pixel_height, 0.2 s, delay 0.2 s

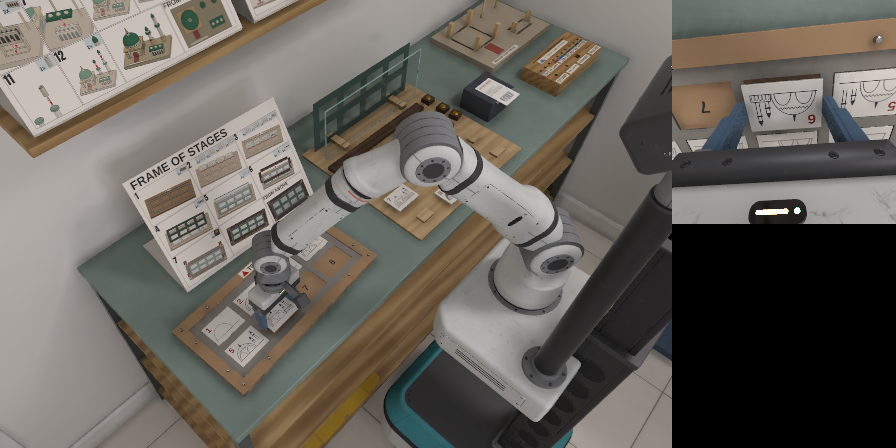R -111 1091 621, 0 100 0, -63 0 -77, 81. Base. Camera 1129, 2 78 62, 100 -2 0

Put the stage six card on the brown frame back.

R276311028500500500494 B500500500
